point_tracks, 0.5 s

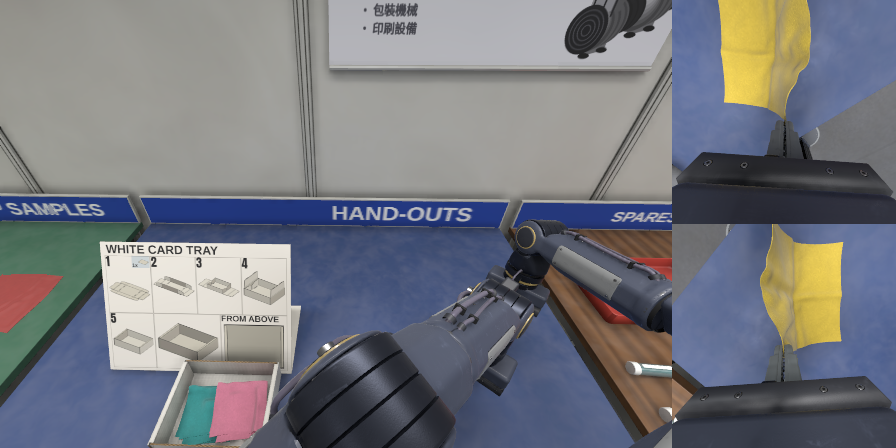R 360 221 699, -14 87 47, -74 -41 53, 2. L 235 301 585, 0 80 60, 74 40 -54, 1. Base. Camera 1511, 0 -80 -61
0: (518.4, 279.5, 0.643)
1: (501.1, 324.6, 0.693)
2: (491.2, 319.0, 0.705)
10: (478.0, 348.3, 0.513)
11: (466.2, 388.0, 0.579)
12: (455.2, 380.2, 0.591)
base: (0.000, 0.000, 0.000)

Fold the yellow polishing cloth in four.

0: (514.4, 277.8, 0.648)
1: (498.2, 322.9, 0.698)
2: (489.1, 318.0, 0.709)
10: (472.5, 345.6, 0.519)
11: (462.1, 385.5, 0.585)
12: (452.0, 378.5, 0.596)
